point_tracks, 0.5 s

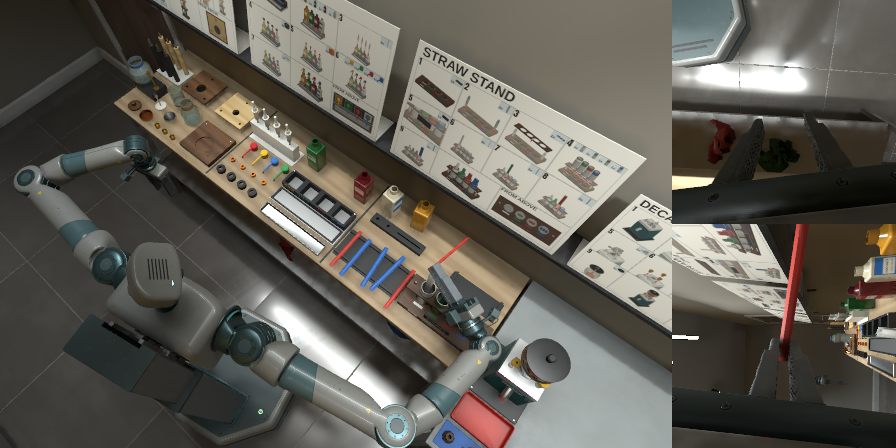R 288 131 1262, -50 -85 18, -27 35 90, 13. L -652 -130 1656, 2 45 89, -88 -41 22, 55. Base. Camera 1488, -2 -46 -89
0: (457.0, 304.2, 1.241)
1: (436.9, 266.4, 1.247)
2: (431.4, 269.4, 1.277)
10: (151.9, 171.2, 1.549)
11: (156.3, 185.0, 1.665)
12: (172.0, 192.8, 1.648)
base: (0.000, 0.000, 0.000)

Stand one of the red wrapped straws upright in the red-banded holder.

0: (453.6, 327.5, 1.201)
1: (457.1, 284.0, 1.224)
2: (450.0, 284.0, 1.235)
10: (151.8, 171.2, 1.550)
11: (156.4, 185.0, 1.665)
12: (172.0, 192.7, 1.648)
